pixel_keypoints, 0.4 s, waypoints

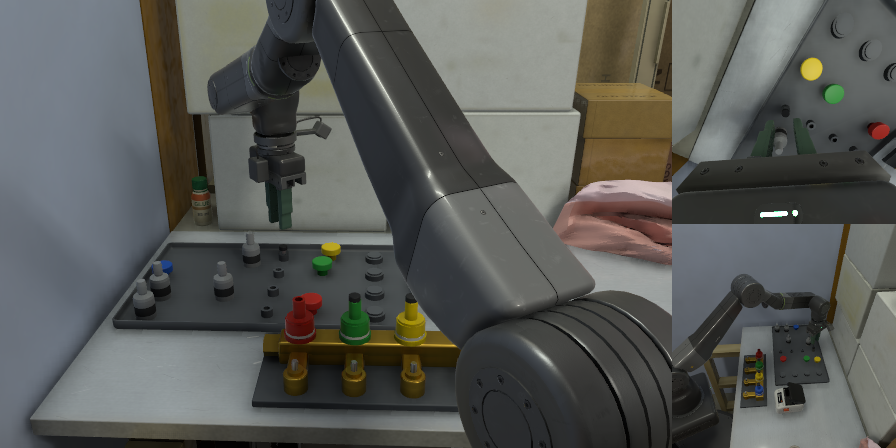R -97 -10 1038, 2 92 39, 56 31 -76, 26. Base. Camera 1228, -1 -92 -39

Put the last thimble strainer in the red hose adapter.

R443430517
